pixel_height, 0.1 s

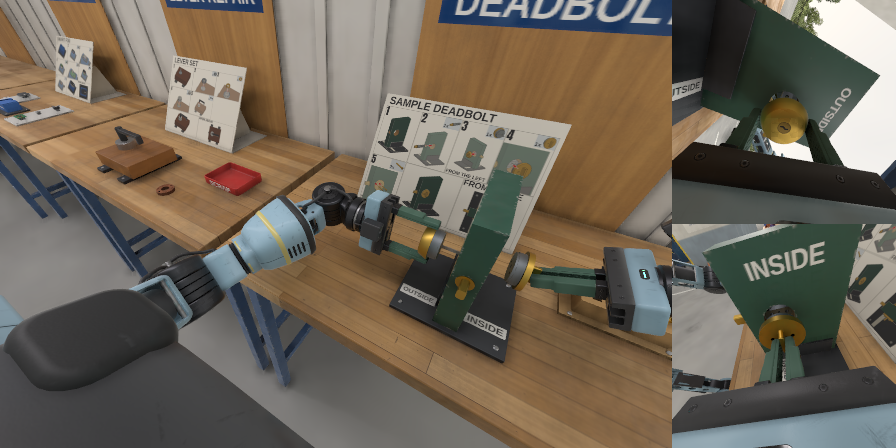R 313 342 271, -78 40 48, 53 0 85, 6. L 164 351 360, 84 0 -53, 11 -98 19, 62. Base. Camera 491, 0 65 76, 100 0 0

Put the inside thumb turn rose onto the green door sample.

R539276149500500500495 L430241141500500500490 B500500500
